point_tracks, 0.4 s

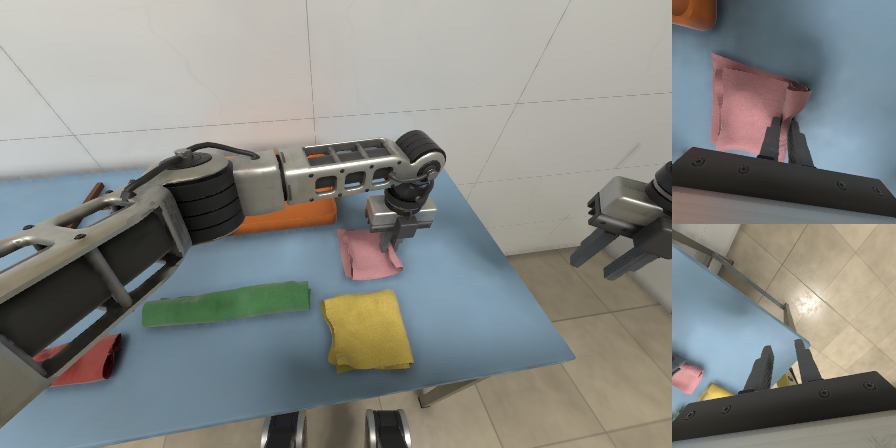R 370 57 367, 0 66 75, 85 39 -35, 30. L 108 43 528, -4 66 75, 99 -8 13, 12. Base. Head 0 49. Camera 443, 0 -66 -75
0: (679.7, 201.7, 0.277)
1: (574.6, 255.2, 0.376)
2: (617.3, 270.9, 0.358)
10: (401.7, 201.6, 0.438)
11: (395.4, 243.5, 0.530)
12: (380.3, 244.9, 0.526)
base: (0.000, 0.000, 0.000)
head: (0.000, 0.849)

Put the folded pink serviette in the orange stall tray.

0: (679.7, 201.6, 0.277)
1: (574.6, 255.1, 0.376)
2: (617.2, 270.8, 0.358)
10: (401.5, 199.9, 0.435)
11: (394.1, 242.5, 0.526)
12: (381.2, 243.7, 0.523)
head: (-0.001, 0.850)
